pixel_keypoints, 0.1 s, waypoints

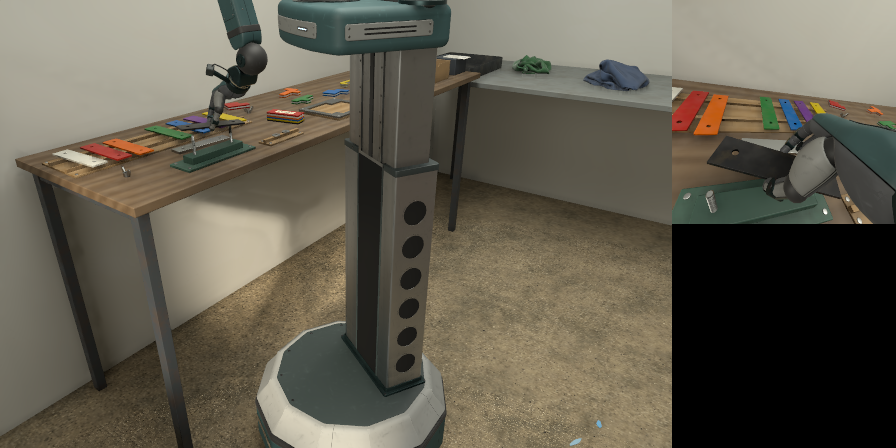R -340 -275 1414, -40 87 28, -34 -43 84, 26, tips 15 19 124, 15 75 125, 6 45 63. Base. Camera 1325, -1 -89 -45

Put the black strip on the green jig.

R385281491377350498374345489t501512498i501488498m500500500 B500500500
